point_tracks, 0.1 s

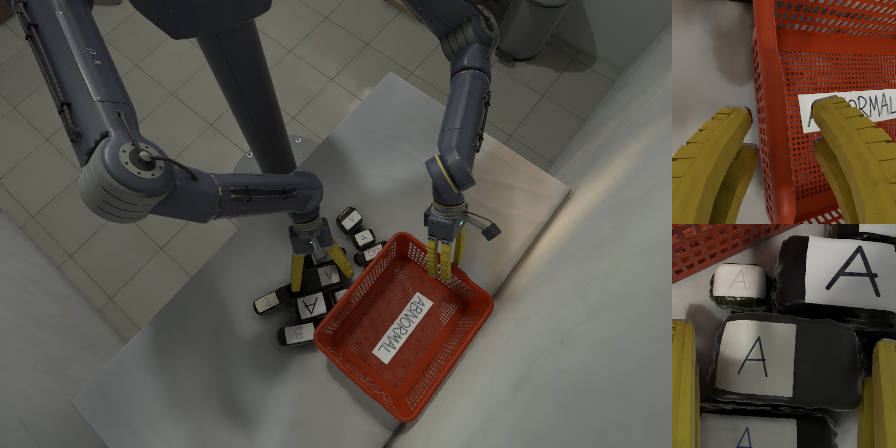R -33 134 937, 19 84 51, -97 25 -5, 104. L 248 99 873, 11 84 53, -58 49 -65, 39. Camera 956, -4 -32 -95
0: (310.5, 237.6, 0.876)
1: (346.3, 271.7, 0.940)
2: (296.6, 284.9, 0.934)
10: (446.9, 222.4, 0.809)
11: (439.2, 274.5, 0.854)
12: (449.6, 259.8, 0.893)

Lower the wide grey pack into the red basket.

0: (310.5, 237.6, 0.876)
1: (339.6, 273.5, 0.939)
2: (303.4, 283.1, 0.934)
10: (447.1, 222.1, 0.810)
11: (442.9, 269.3, 0.867)
12: (446.4, 264.2, 0.880)
